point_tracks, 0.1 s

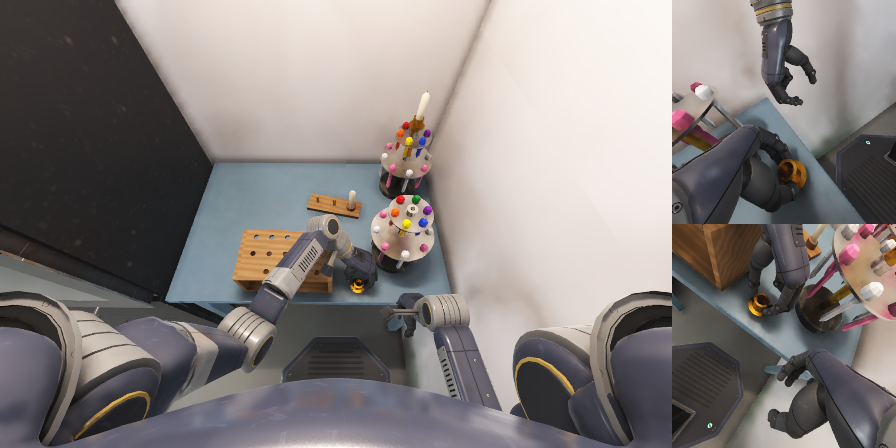R 190 276 677, -1 83 56, 0 -56 83, 41, tips 15 19 124, 24 75 126, 7 74 125, -10 40 66, -22 39 60. L 72 181 760, -3 70 71, -99 -13 9, 28, tips 15 -24 124, 24 -68 125, 6 -65 126, -10 -40 66, -21 -39 60. Base. Head 0 59. Camera 786, 0 -52 -86
0: (411.9, 294.1, 0.610)
1: (406.7, 333.4, 0.652)
2: (401.6, 313.6, 0.702)
3: (0.015, 0.019, 0.124)
4: (0.024, 0.075, 0.126)
5: (0.007, 0.074, 0.125)
6: (-0.010, 0.040, 0.066)
7: (-0.022, 0.039, 0.060)
10: (362.5, 258.3, 0.675)
11: (350.5, 280.4, 0.762)
12: (365.9, 282.8, 0.758)
13: (0.015, -0.024, 0.124)
14: (0.024, -0.068, 0.125)
15: (0.006, -0.065, 0.126)
16: (-0.010, -0.040, 0.066)
17: (-0.021, -0.039, 0.060)
base: (0.000, 0.000, 0.000)
head: (0.000, 1.028)

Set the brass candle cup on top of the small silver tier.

0: (411.9, 294.2, 0.610)
1: (406.6, 333.4, 0.652)
2: (401.6, 313.7, 0.702)
3: (0.015, 0.018, 0.124)
6: (-0.010, 0.040, 0.065)
7: (-0.021, 0.039, 0.059)
10: (362.5, 258.3, 0.675)
11: (353.2, 280.8, 0.761)
12: (363.1, 282.4, 0.759)
13: (0.016, -0.037, 0.122)
14: (0.023, -0.064, 0.124)
15: (0.006, -0.064, 0.124)
16: (-0.010, -0.040, 0.064)
17: (-0.021, -0.039, 0.058)
